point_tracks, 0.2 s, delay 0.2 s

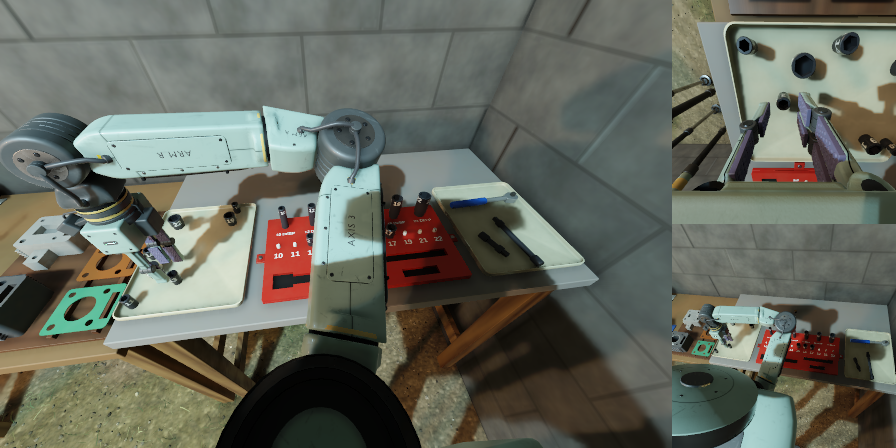R -335 80 468, 0 69 73, -13 -72 68, 35. Base. Camera 460, 0 -69 -73
0: (123.4, 221.8, 0.381)
1: (157.8, 276.7, 0.449)
2: (167.9, 252.8, 0.487)
base: (0.000, 0.000, 0.000)

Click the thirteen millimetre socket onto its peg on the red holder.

0: (131.3, 231.0, 0.396)
1: (163.5, 282.8, 0.464)
2: (172.8, 259.2, 0.502)
